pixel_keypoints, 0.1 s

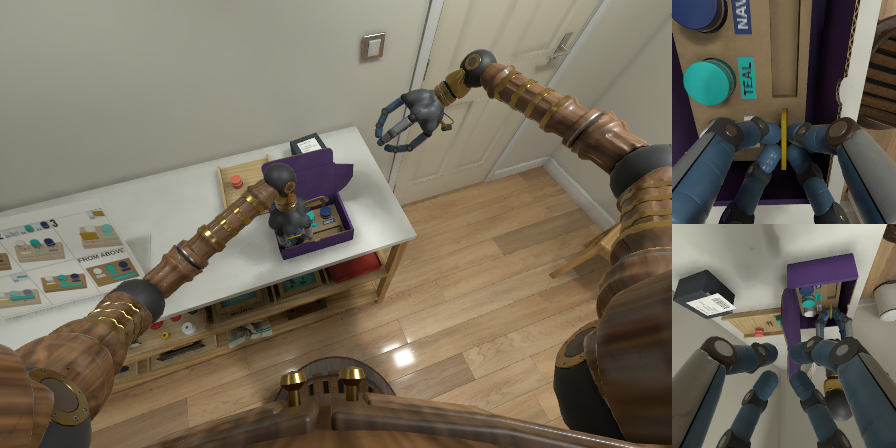R 145 -249 876, -69 44 58, -43 40 -81, 26, tips 0 -23 179, 23 0 179, 0 23 179, -22 0 179. L -135 42 984, 2 55 84, 90 35 -25, 14, tips 0 17 179, 17 0 178, 1 -16 179, -16 1 178. Base. Camera 920, 0 -52 -86

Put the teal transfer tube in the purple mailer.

R582333500550371504545375496i500500500m500500500r500500500 L453487500t500500500i500500500m500500500r500500500 B500500500
